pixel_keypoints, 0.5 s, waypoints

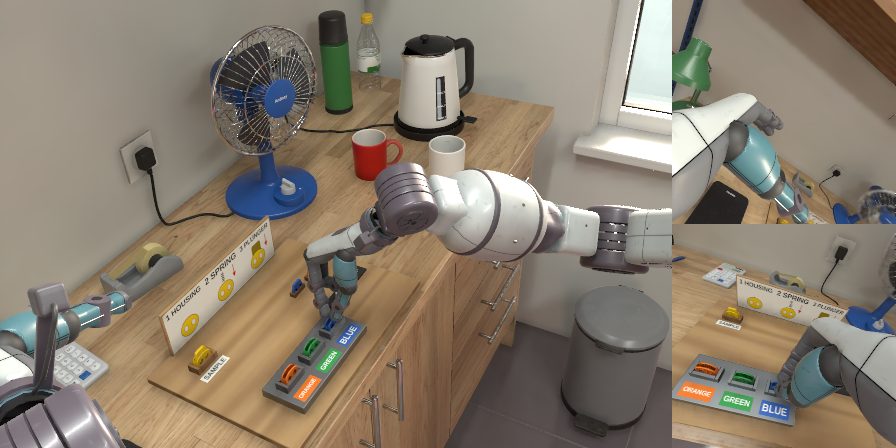R -9 141 1151, -4 92 39, -77 -27 58, 0, tips 21 47 153, 24 68 155, 8 54 85. L -273 77 630, 7 -26 96, 100 -4 -9, 119, tips 21 13 152, 30 -130 154, 6 -130 154. Camera 873, -8 -80 -60

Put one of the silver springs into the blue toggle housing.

R497530503t500504499i500496499m500500501 L134713500
